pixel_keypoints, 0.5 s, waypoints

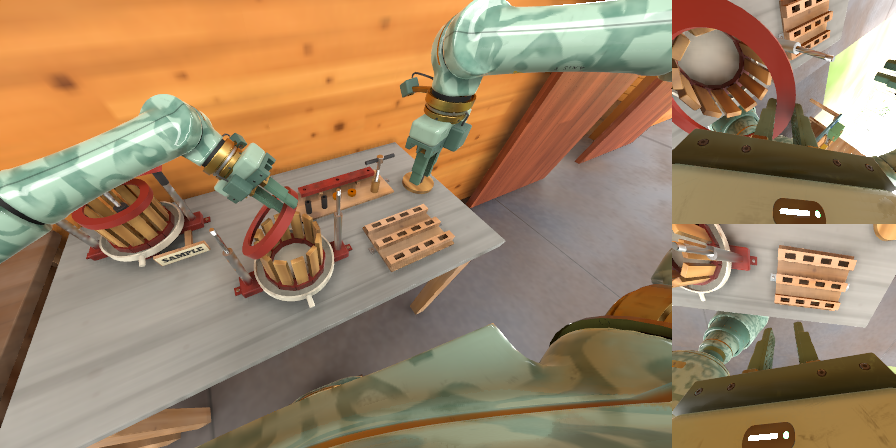R 172 -101 452, 0 62 78, 71 -55 44, 28. L -100 -39 454, 66 51 54, 74 -37 -56, 22. Base. Camera 1391, 0 -62 -78

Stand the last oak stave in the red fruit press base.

R606335498 L449437540477497603469498562 B500500500
